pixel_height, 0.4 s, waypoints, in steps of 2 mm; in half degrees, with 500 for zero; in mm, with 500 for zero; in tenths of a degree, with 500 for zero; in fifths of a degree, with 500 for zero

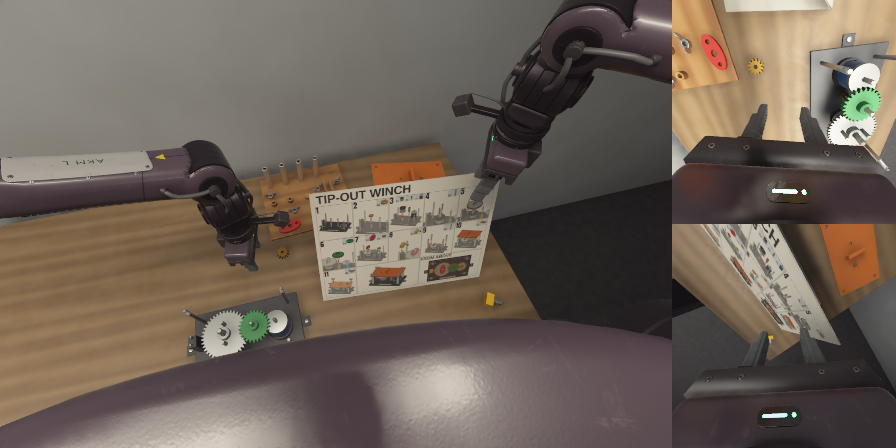R 268 441 338, 0 100 0, 36 0 93, 44. L -188 625 274, 0 100 -1, 5 -1 -100, 47. Base. Head -10 60. Camera 1613, 0 87 50, 100 0 0

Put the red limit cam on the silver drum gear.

R480183586 L285213466501453501500 B500500500
